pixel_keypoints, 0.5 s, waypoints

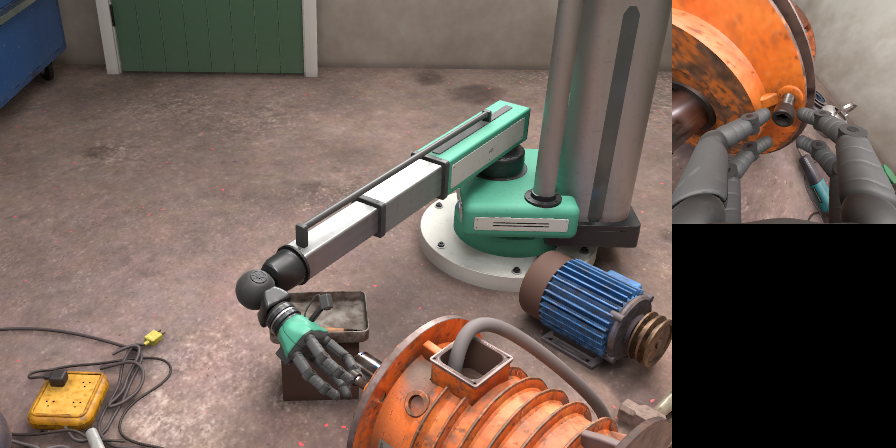R 16 269 1336, 66 61 -44, -44 -17 -88, 28, tips 19 -22 147, 18 22 147, -18 22 146, -18 -22 147. Camera 1184, -1 -86 -51

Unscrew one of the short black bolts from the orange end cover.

R470661508527719501504747517t500500500i500500500m500500500r500500500
